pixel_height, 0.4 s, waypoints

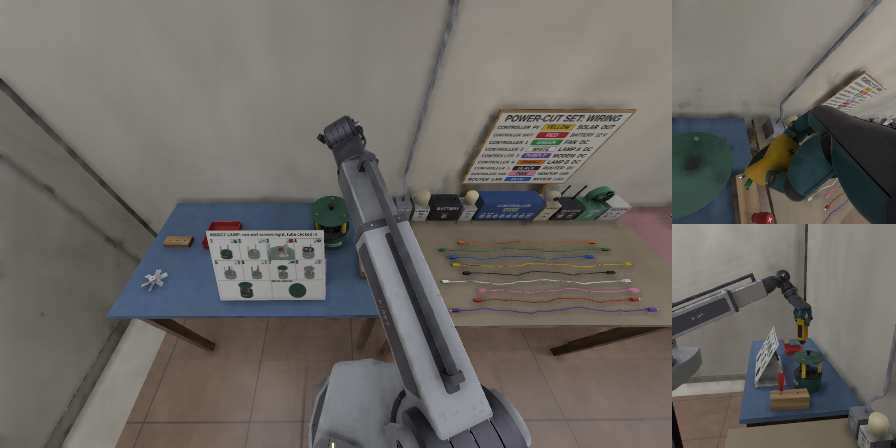R 75 478 608, -3 100 1, 69 1 72, 36, tips 16 19 122, 24 70 123, 5 70 122, -8 28 65, -17 31 57. Base. Camera 893, 0 77 64, 100 0 0

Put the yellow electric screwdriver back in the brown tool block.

R372187385500540499485t504542482i497477493m500478491r500500498l501500501 B500500500
